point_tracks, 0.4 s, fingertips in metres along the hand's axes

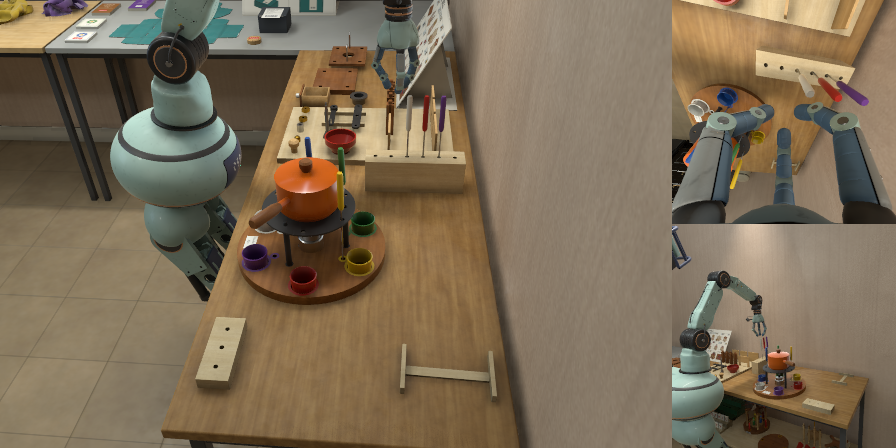R 141 -324 1365, 3 84 55, 90 21 -38, 27, tips 0 -22 147, 19 11 146, -18 11 147. Base. Camera 882, -3 -79 -62
0: (397.1, 30.8, 1.300)
1: (386.4, 82.0, 1.374)
2: (405.5, 84.6, 1.356)
3 thumb: (0.000, -0.022, 0.147)
4 index: (0.019, 0.011, 0.146)
5 middle: (-0.018, 0.011, 0.147)
base: (0.000, 0.000, 0.000)

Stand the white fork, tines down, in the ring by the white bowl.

0: (409.3, 26.6, 1.323)
1: (398.7, 77.6, 1.397)
2: (417.6, 79.7, 1.378)
5 middle: (-0.019, 0.011, 0.147)
